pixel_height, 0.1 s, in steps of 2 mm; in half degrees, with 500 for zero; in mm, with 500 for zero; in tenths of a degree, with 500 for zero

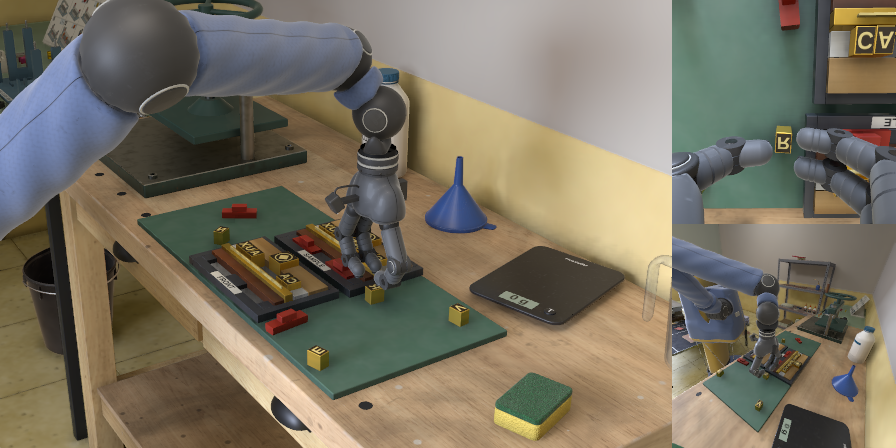R 64 695 1323, 0 100 0, -49 0 87, 21, tips 0 -22 158, 15 21 160, -15 21 160. Base. Camera 1626, 0 42 91, 100 -1 0

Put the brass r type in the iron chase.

R373280462500500500501t500499500i500500500m500500500 B500500500
